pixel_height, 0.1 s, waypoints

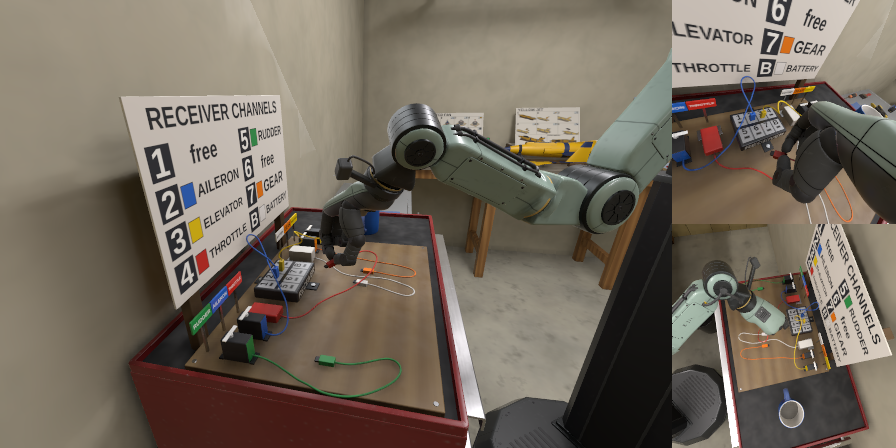R -6 282 496, -18 97 -18, -45 8 89, 0, tips 22 42 129, 24 68 131, 8 53 81, -13 50 72. Camera 345, -1 38 92, 100 2 0

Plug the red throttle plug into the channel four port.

R329257068503450499501t501504498i501496498m500500497r500501497
